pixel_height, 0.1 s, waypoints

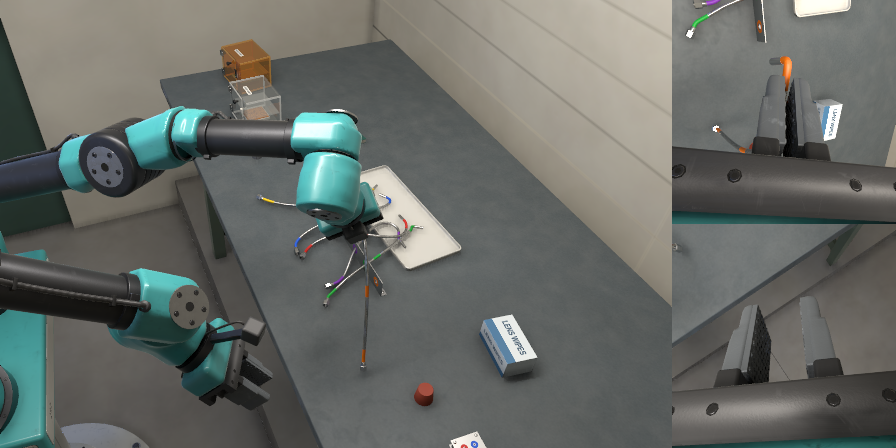R -83 753 463, 69 71 -10, -3 -10 -99, 26. L 65 703 749, 29 82 50, 90 -41 15, 4. Camera 953, 3 69 73, 100 -4 0

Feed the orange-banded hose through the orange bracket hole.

R255387200500501501500 L357223251500500501496
